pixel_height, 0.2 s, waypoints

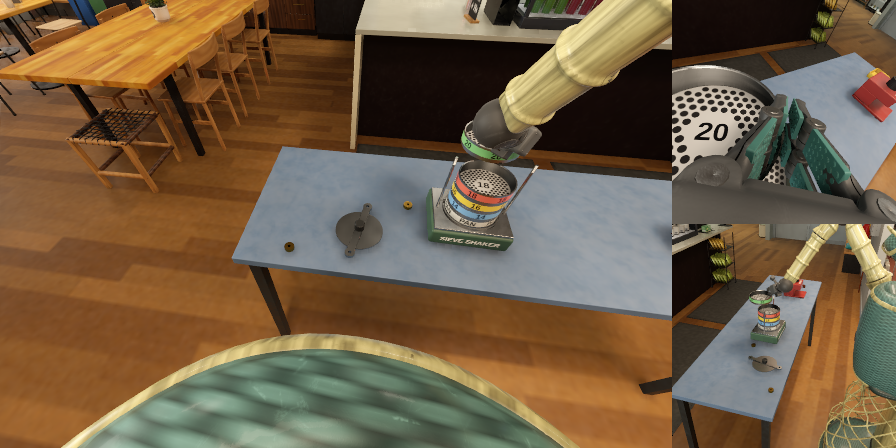R 458 395 580, 70 52 50, 58 0 -81, 5. Base. Camera 701, 0 77 64, 100 0 0

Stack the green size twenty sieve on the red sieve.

R526162280500503500495 B500500500
